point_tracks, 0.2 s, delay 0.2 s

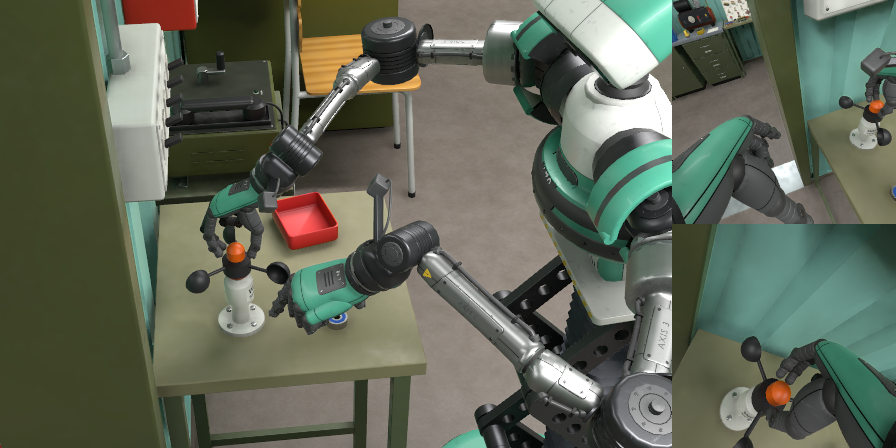R -164 41 1598, 1 79 61, -98 -12 17, 37, tips 15 20 124, 23 73 125, 6 72 125, -10 40 66, -21 40 59. L -26 114 1348, -4 46 89, 99 -10 10, 72, tips 15 12 123, 15 -106 124, 6 -44 74, -10 -40 67, -21 -39 60. Base. Camera 1176, 0 -79 -62
0: (228.9, 188.2, 1.524)
1: (251.3, 250.3, 1.593)
2: (217.6, 246.0, 1.603)
3: (0.015, 0.020, 0.124)
4: (0.023, 0.073, 0.125)
5: (0.006, 0.072, 0.125)
6: (-0.010, 0.040, 0.066)
7: (-0.021, 0.040, 0.059)
10: (318.0, 269.2, 1.242)
11: (348.9, 302.6, 1.352)
12: (282.4, 309.6, 1.343)
13: (0.015, 0.012, 0.123)
14: (0.015, -0.106, 0.124)
15: (0.006, -0.044, 0.074)
16: (-0.010, -0.040, 0.067)
17: (-0.021, -0.039, 0.060)
base: (0.000, 0.000, 0.000)

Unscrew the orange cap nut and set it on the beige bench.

0: (229.3, 188.4, 1.523)
1: (241.2, 255.3, 1.582)
2: (228.0, 240.3, 1.612)
3: (0.015, 0.027, 0.124)
4: (0.023, 0.066, 0.125)
5: (0.006, 0.066, 0.125)
7: (-0.021, 0.039, 0.059)
10: (318.0, 269.4, 1.241)
11: (348.9, 302.7, 1.352)
12: (282.4, 309.7, 1.343)
16: (-0.010, -0.040, 0.066)
